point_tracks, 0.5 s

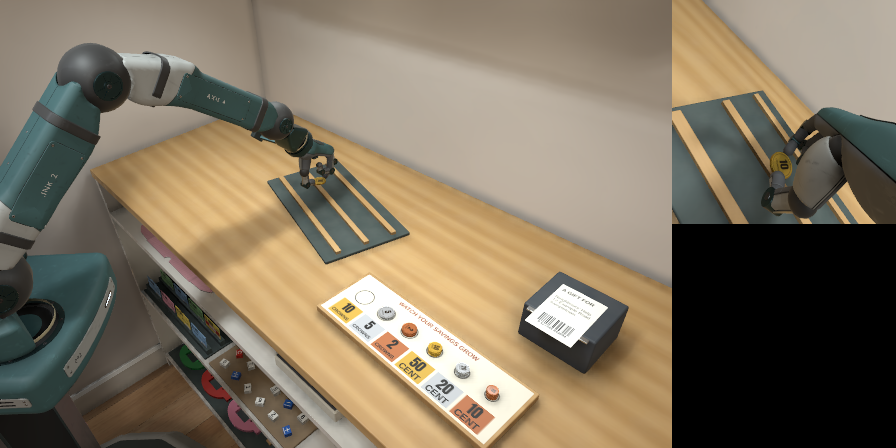R -38 -97 1221, 6 80 60, 72 -45 53, 15, tips 17 25 107, 17 67 108, 6 44 65. Camera 694, -6 -80 -60
0: (314.7, 136.2, 1.149)
1: (313.4, 184.8, 1.212)
2: (324.3, 178.8, 1.230)
3: (0.017, 0.025, 0.107)
4: (0.017, 0.067, 0.108)
5: (0.006, 0.044, 0.065)

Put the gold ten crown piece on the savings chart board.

0: (326.6, 160.6, 1.059)
1: (326.5, 210.0, 1.127)
2: (334.2, 206.6, 1.136)
3: (0.017, 0.031, 0.105)
4: (0.018, 0.060, 0.106)
5: (0.006, 0.045, 0.063)
